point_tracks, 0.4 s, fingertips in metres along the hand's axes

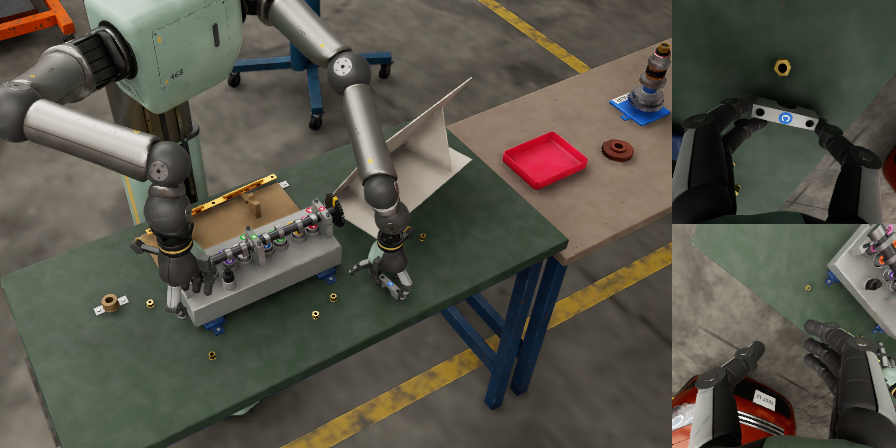R -273 139 1427, 1 69 72, 27 -69 67, 45, tips 0 -32 145, 23 31 147, 0 31 147, -23 31 147. L 123 148 1839, 0 70 71, 76 46 -46, 53, tips 0 43 145, 23 -38 147, 0 -27 145, -23 -92 137. Base. Camera 1438, 0 -70 -72
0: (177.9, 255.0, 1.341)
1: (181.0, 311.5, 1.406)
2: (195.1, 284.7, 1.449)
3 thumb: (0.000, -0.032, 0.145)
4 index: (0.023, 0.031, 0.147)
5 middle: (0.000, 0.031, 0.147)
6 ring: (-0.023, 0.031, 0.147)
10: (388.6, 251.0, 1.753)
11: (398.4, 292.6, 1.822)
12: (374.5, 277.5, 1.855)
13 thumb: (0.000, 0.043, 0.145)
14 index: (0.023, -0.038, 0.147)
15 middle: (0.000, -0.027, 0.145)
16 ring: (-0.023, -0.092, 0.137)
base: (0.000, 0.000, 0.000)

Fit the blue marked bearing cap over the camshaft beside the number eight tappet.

0: (178.0, 255.0, 1.341)
1: (181.1, 311.5, 1.406)
2: (195.2, 284.7, 1.449)
3 thumb: (0.000, -0.033, 0.145)
4 index: (0.023, 0.032, 0.147)
5 middle: (0.000, 0.031, 0.146)
6 ring: (-0.023, 0.032, 0.147)
10: (387.1, 245.8, 1.738)
11: (394.5, 286.3, 1.810)
12: (375.3, 274.3, 1.836)
13 thumb: (0.000, 0.034, 0.144)
14 index: (0.023, -0.026, 0.145)
15 middle: (0.000, -0.026, 0.146)
16 ring: (-0.023, -0.081, 0.144)
